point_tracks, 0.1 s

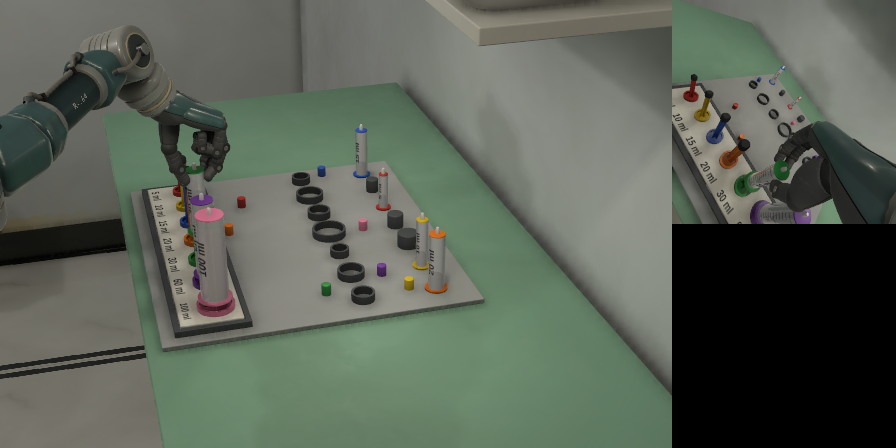R -194 -71 1547, 4 89 46, 77 -31 55, 18, tips 15 29 124, 24 64 125, 7 61 125, -10 43 56, -22 41 51. Camera 805, -2 -89 -46
0: (186.1, 89.8, 1.492)
1: (182.7, 175.7, 1.536)
2: (206.1, 167.7, 1.557)
3: (0.015, 0.029, 0.124)
4: (0.024, 0.064, 0.125)
5: (0.007, 0.061, 0.125)
6: (-0.010, 0.043, 0.056)
7: (-0.022, 0.041, 0.051)

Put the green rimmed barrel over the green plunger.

0: (186.6, 102.1, 1.499)
1: (188.1, 185.7, 1.548)
2: (202.1, 180.8, 1.561)
3: (0.016, 0.039, 0.122)
4: (0.023, 0.057, 0.123)
5: (0.007, 0.057, 0.124)
6: (-0.010, 0.044, 0.055)
7: (-0.021, 0.042, 0.051)
